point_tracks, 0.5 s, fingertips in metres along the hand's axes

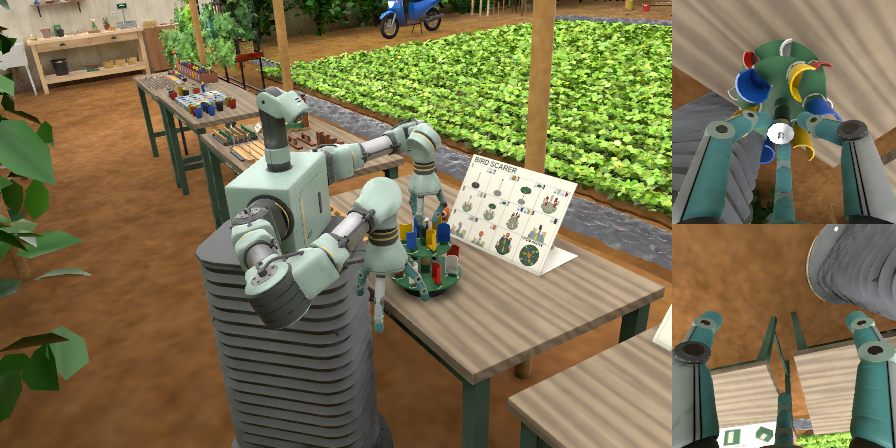R 109 166 1201, 10 90 42, 29 -43 86, 142, tips 0 -82 147, 71 41 147, -71 41 147. L 263 -13 1678, 9 90 42, 99 -12 6, 35, tips 0 26 146, 22 -12 147, -22 -13 147. Base. Camera 942, -9 -90 -42
0: (383.3, 251.8, 1.151)
1: (377.8, 324.5, 1.131)
2: (394.7, 282.4, 1.270)
3 thumb: (0.000, -0.082, 0.147)
4 index: (0.071, 0.041, 0.147)
5 middle: (-0.071, 0.041, 0.147)
10: (423.6, 180.3, 1.628)
11: (433.6, 217.4, 1.679)
12: (415.3, 219.7, 1.676)
13 thumb: (0.000, 0.026, 0.146)
14 index: (0.022, -0.012, 0.147)
15 middle: (-0.022, -0.013, 0.147)
base: (0.000, 0.000, 0.000)

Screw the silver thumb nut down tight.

0: (383.3, 251.8, 1.150)
1: (377.8, 324.6, 1.131)
2: (394.7, 282.5, 1.270)
10: (422.7, 180.1, 1.630)
11: (424.8, 214.5, 1.704)
12: (422.5, 222.2, 1.657)
